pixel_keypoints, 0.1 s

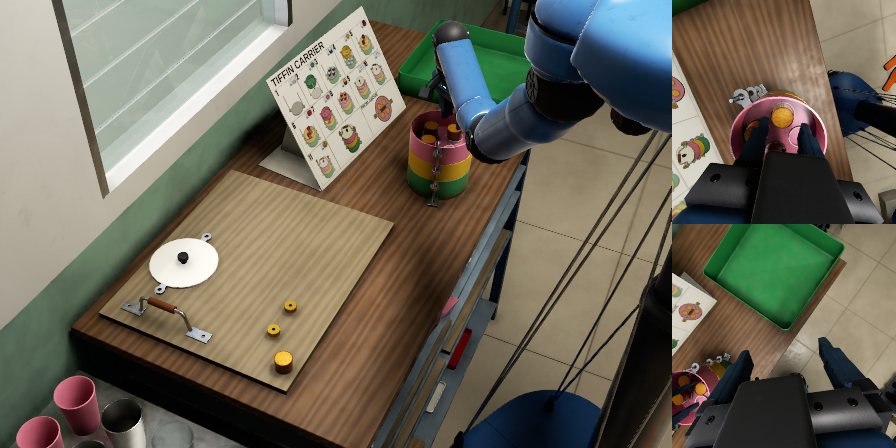R 510 -450 1917, -13 39 91, 95 -21 23, 94. L 276 -248 1877, 14 65 74, 55 57 -61, 43. Base. Camera 2122, 0 -73 -68

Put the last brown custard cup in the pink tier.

R731170500 L610272475620344476602324476 B500500500
